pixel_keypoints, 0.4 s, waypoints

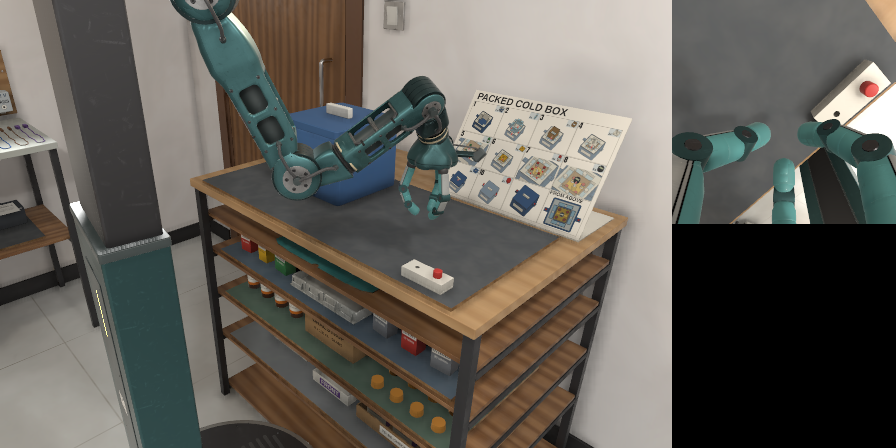R 188 -32 1095, -4 92 39, -57 30 -76, 27, tips 0 -22 152, 19 11 153, -19 11 152. Base. Camera 1438, 0 -90 -44

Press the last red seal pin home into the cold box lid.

R607439440605522438594531442t500499500i500500500m500500500 B500500500
